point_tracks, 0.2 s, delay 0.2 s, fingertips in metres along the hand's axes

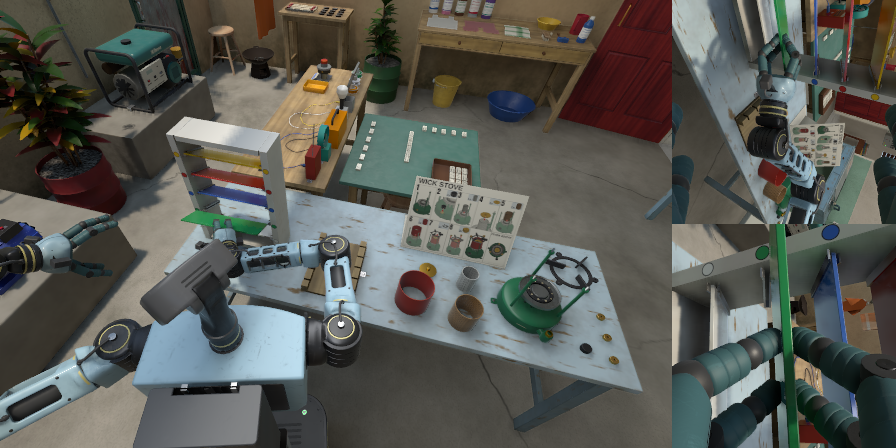R -398 7 1164, -42 -49 77, 17 -87 -47, 0, tips 18 -7 130, 19 9 130, -19 8 131, -19 -7 131. L -564 54 824, 48 -12 87, 28 -92 -28, 112, tips 19 66 131, 19 -66 131, -19 -66 131, -19 66 131. Base. Camera 1098, 3 -68 -73
0: (225.5, 243.8, 1.072)
1: (219.7, 227.6, 1.169)
2: (219.7, 222.5, 1.159)
3 thumb: (0.018, -0.007, 0.130)
4 index: (0.019, 0.009, 0.130)
5 middle: (-0.019, 0.008, 0.131)
6 ring: (-0.019, -0.007, 0.131)
10: (43.6, 255.0, 0.719)
11: (106.6, 220.4, 0.806)
12: (101.6, 269.0, 0.842)
13 thumb: (0.019, 0.066, 0.131)
14 index: (0.019, -0.066, 0.131)
15 middle: (-0.019, -0.066, 0.131)
16 ring: (-0.019, 0.066, 0.131)
base: (0.000, 0.000, 0.000)

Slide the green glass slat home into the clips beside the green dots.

0: (232.6, 241.9, 1.106)
1: (225.9, 225.6, 1.201)
2: (226.1, 220.7, 1.191)
3 thumb: (0.018, 0.014, 0.118)
4 index: (0.019, -0.021, 0.110)
5 middle: (-0.019, -0.024, 0.108)
6 ring: (-0.019, 0.025, 0.109)
10: (43.4, 255.1, 0.719)
11: (106.5, 220.5, 0.805)
12: (101.5, 269.1, 0.842)
